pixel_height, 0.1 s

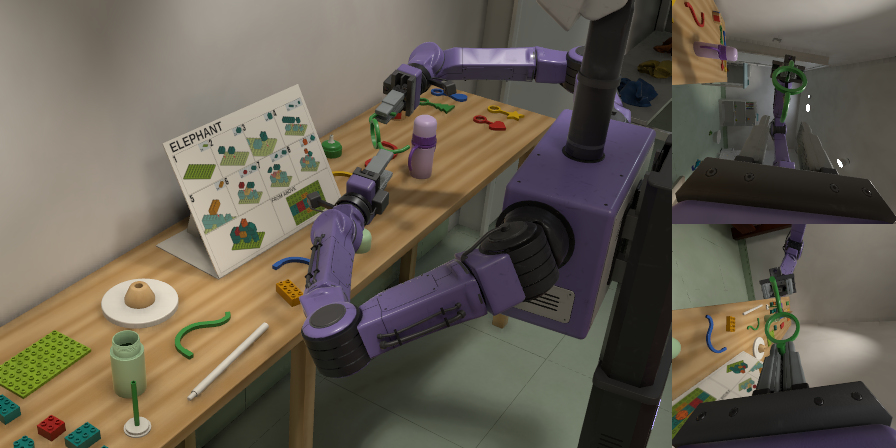R 133 807 1754, -51 22 -83, -5 -97 -23, 7. L 131 844 1598, 44 -23 87, -5 -97 -23, 40. Base. Camera 1120, 2 52 85, 100 -4 0

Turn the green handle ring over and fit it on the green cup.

R382114312500500500493 L386162277500499500493
